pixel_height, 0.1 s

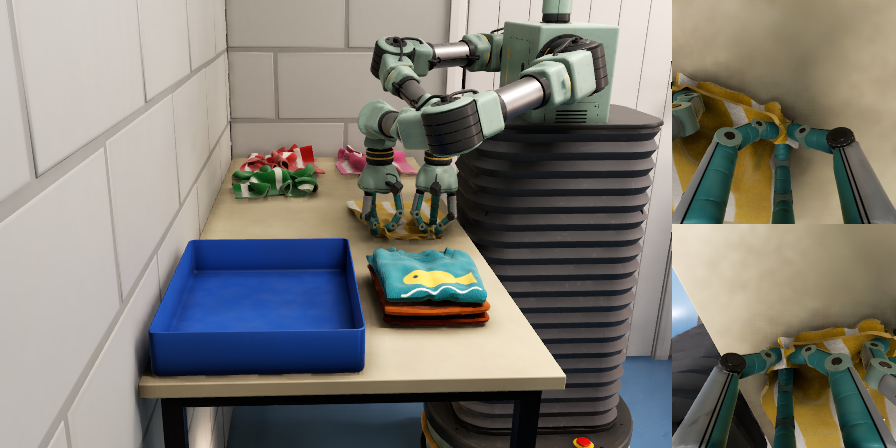R 219 485 1440, -1 100 0, -77 -1 64, 8, tips 0 -9 145, 10 8 144, -11 9 144. L 98 487 1444, 1 100 0, -64 1 -77, 7, tips 0 11 143, 12 -7 143, -8 -7 143. Base. Camera 506, 0 31 95, 100 -1 0

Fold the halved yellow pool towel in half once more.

R431222031497501498523t500529478i468479470m533478469 L377221032496500502517t500475482i469518472m530519472
